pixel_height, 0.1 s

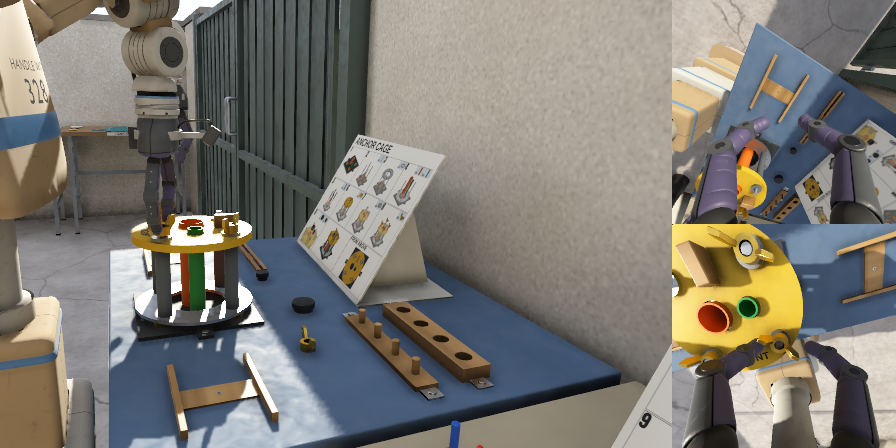R -251 192 774, 0 100 0, 6 0 -100, 46, tips 0 -31 146, 0 32 146. L -341 145 1122, 0 100 0, 59 0 81, 32, tips 0 25 146, 0 -24 147. Base. Camera 367, 1 24 97, 100 -3 0

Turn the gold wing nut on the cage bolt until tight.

R174221175500500500503t500498501i500500500 L170156221500500500501t500499500i500500500 B500500500
